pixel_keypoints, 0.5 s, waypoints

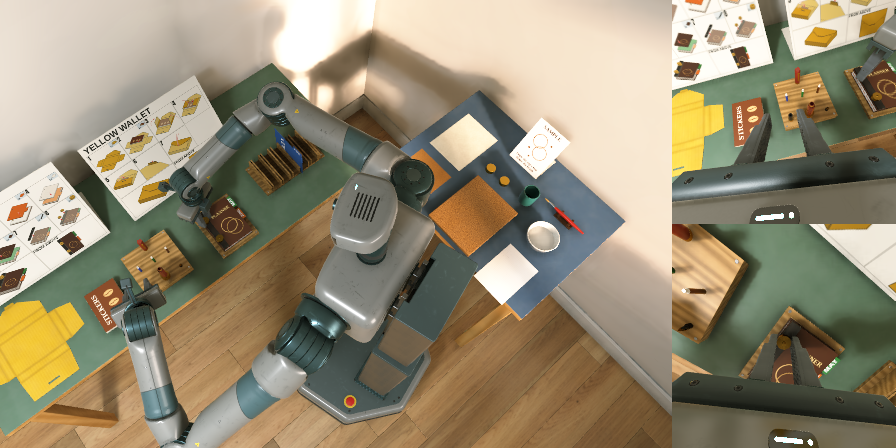R -425 -14 1706, -2 39 92, 38 -85 37, 24. L -553 180 1473, -36 -21 91, 85 -48 23, 44. Base. Camera 1628, 3 -39 -92

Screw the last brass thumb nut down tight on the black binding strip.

R361469500365505497373478503 L303616500 B500500500
